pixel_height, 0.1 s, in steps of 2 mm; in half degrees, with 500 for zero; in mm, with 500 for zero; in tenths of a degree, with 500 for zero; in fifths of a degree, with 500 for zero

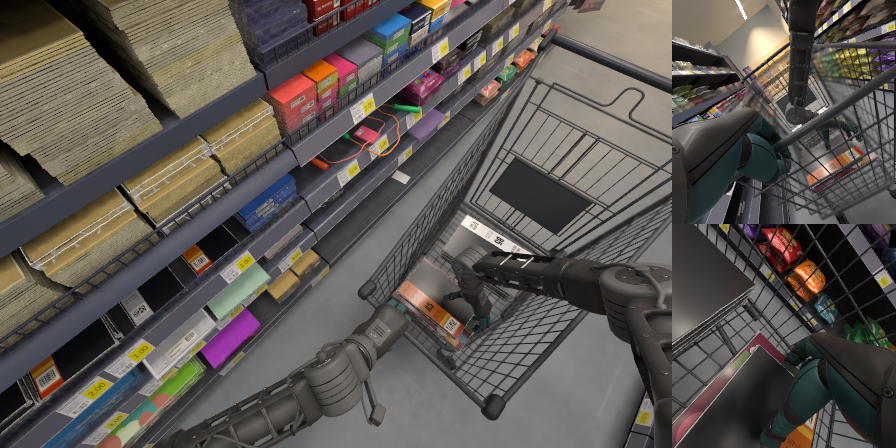R 381 933 243, -24 97 -2, 74 17 -65, 92, tips 14 -7 124, 23 90 125, 4 110 125, -12 106 122. L 121 674 136, 24 94 24, -65 34 -68, 0, tips 16 -49 121, 20 -64 124, 3 -65 125, -12 -65 121. Base. Head -20 60. Camera 1356, 0 87 50, 100 0 0

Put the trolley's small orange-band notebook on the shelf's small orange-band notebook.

R463310211500500501501t500501500i499502499m500500500r500501500 L392327341500500500500t504477487i500516494m501511496r500504499 B500500500
